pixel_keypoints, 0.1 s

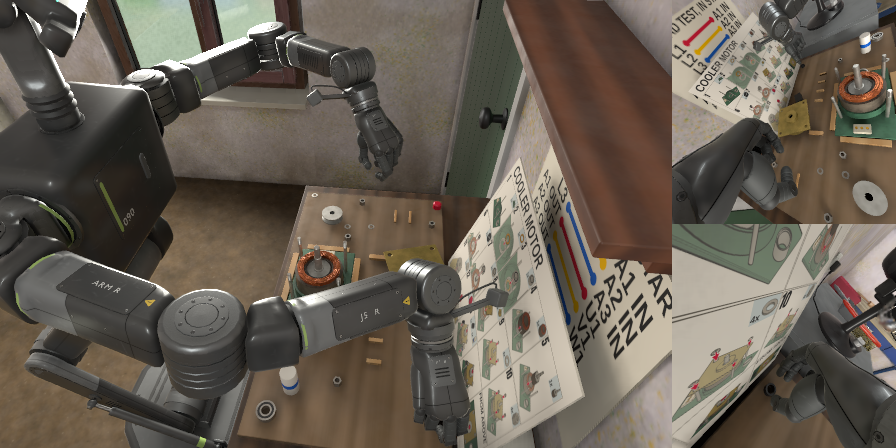R 165 295 671, 3 71 70, 14 69 -71, 27, tips 15 26 124, 24 68 125, 6 68 125, -10 40 66, -22 39 59. L 82 -107 929, 3 71 70, -53 -59 62, 11, tips 17 -28 106, 17 -65 108, 6 -43 74, -10 -40 66, -21 -39 59. Base. Camera 744, -3 -71 -70

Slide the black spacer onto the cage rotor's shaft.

R616729504599759505609808499t500500500i500500500m500500500r500500500l500500500 L539353500532418502542431498t500500500i500500500m500500499r500500500l500500500
